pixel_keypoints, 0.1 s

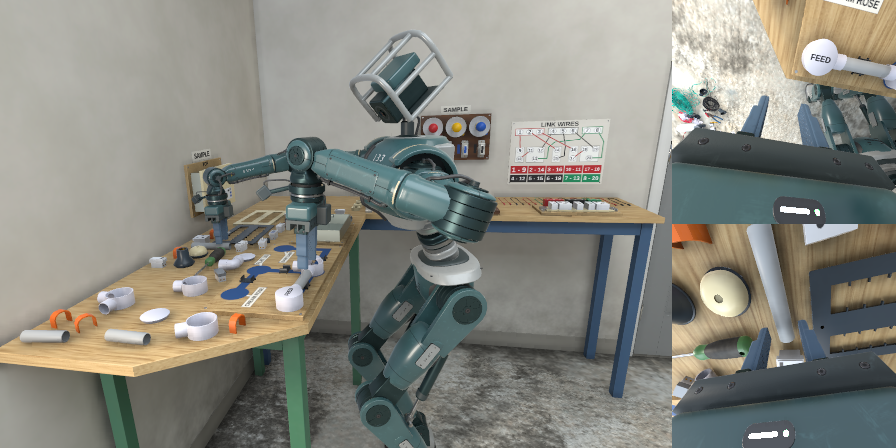R -385 48 1344, 4 96 26, 13 -26 96, 39. L -58 69 801, -2 96 28, 25 -27 93, 42. Base. Camera 1277, -4 -96 -26

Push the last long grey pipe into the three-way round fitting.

R383478504383533504390525504 L470463500 B500500500
